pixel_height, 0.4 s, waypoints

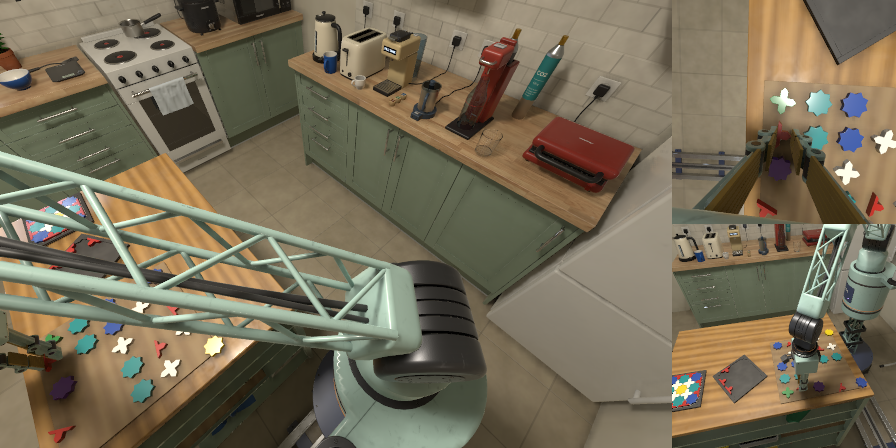R -757 761 122, -1 100 0, 78 0 62, 27. Base. Camera 821, 0 81 58, 100 0 0

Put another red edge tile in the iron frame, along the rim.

R039302077500455499490 B500500500
